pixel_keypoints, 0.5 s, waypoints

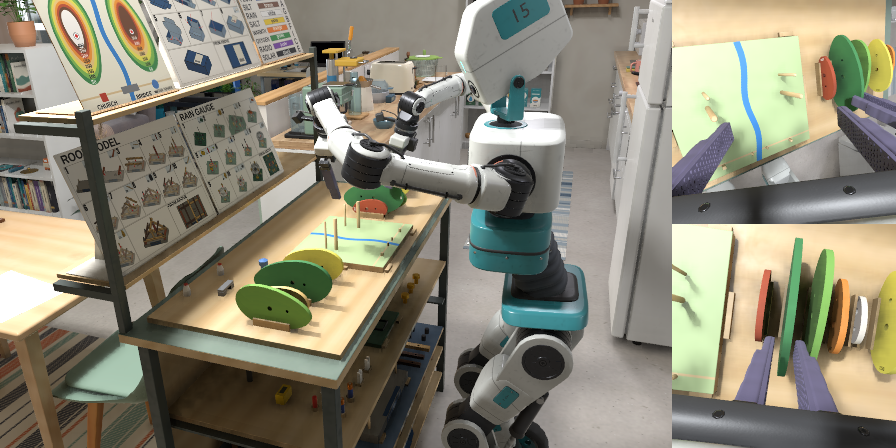R 172 -130 1871, -20 87 46, 37 -36 85, 24. L 20 -131 1616, 22 62 75, 30 -78 55, 128. Base. Camera 1574, -4 -93 -38

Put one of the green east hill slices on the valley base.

R562394505550449505554443505 B500500500
